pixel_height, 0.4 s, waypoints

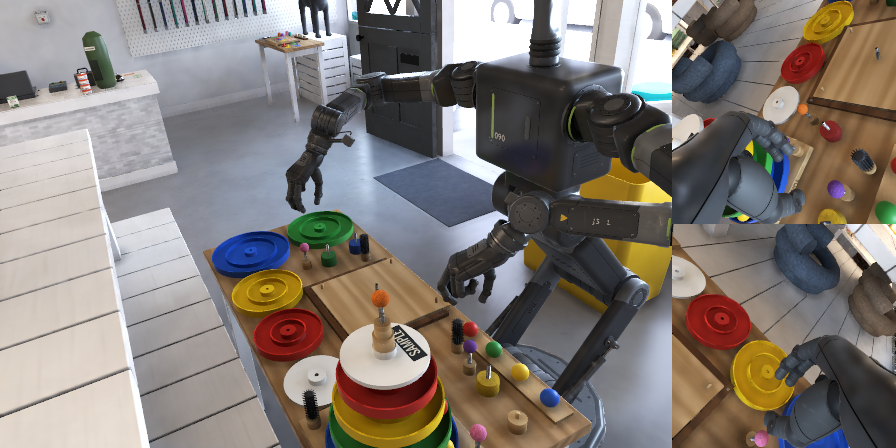R -134 601 1227, 0 100 0, -77 0 -64, 36, tips 15 22 124, 23 73 125, 6 73 125, -10 40 66, -21 39 60. L 195 637 823, 0 100 0, 99 0 -16, 39, tips 15 -20 124, 24 -74 125, 7 -74 125, -10 -40 66, -21 -39 60. Base. Camera 845, -5 48 88, 99 10 0

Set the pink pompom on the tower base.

R302231124500489501503t500498500i500501500m500501500r500500501l500500500 L470330110500517500501t500501500i500500500m500500500r500500500l500500500 B500500500
